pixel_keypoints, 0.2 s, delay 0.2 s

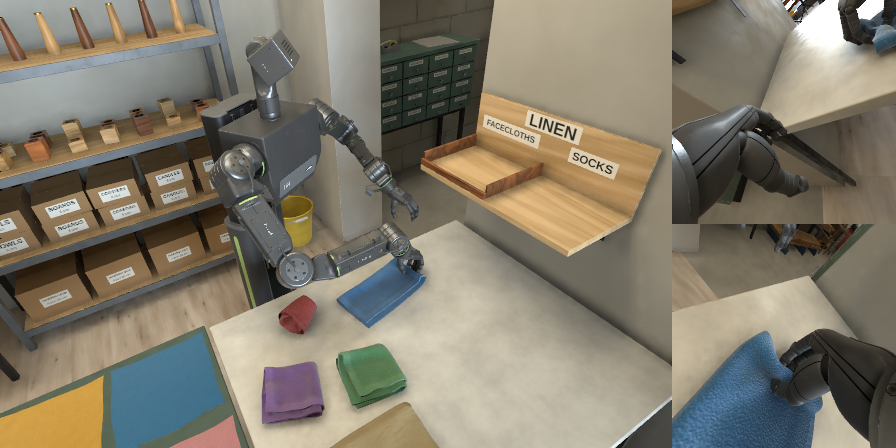R 225 148 1297, 1 85 53, 75 -35 55, 12, tips 13 30 103, 18 54 105, 4 55 105, -11 53 102, -23 54 91. L 250 -25 1485, 19 83 52, -83 -14 53, 59, tips 13 -3 104, 18 -76 105, 3 -75 105, -11 -76 102, -23 -77 91. Base. Camera 907, -8 -81 -58

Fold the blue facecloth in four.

R571523500565570503569567497t500504499i500496499m500497499r500497500l500497500 L563446500555486502578491498t500500500i500500500m500500500r500500500l500500500 B500500500
